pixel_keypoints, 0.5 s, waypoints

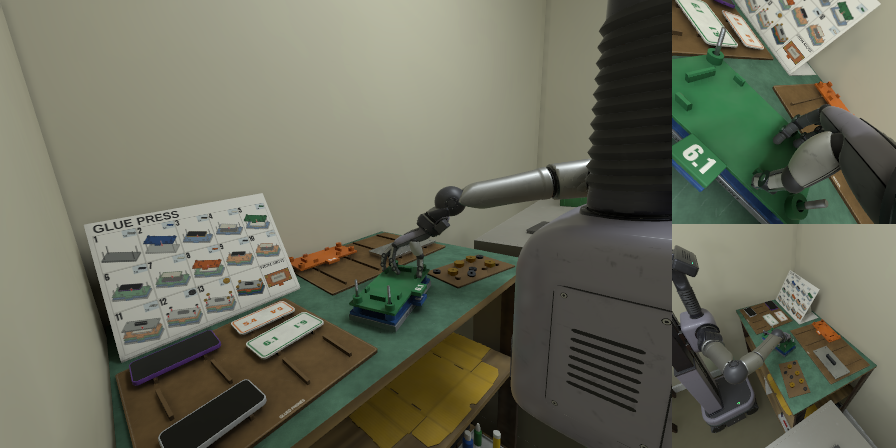R 168 117 743, -3 100 8, -88 -6 46, 57, tips 13 3 105, 17 53 104, 3 92 105, -11 71 102. Base. Camera 366, -10 -97 -24

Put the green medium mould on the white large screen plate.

R569502502581577504554571499t500499500i500501500m500501499r500501500 B500500500
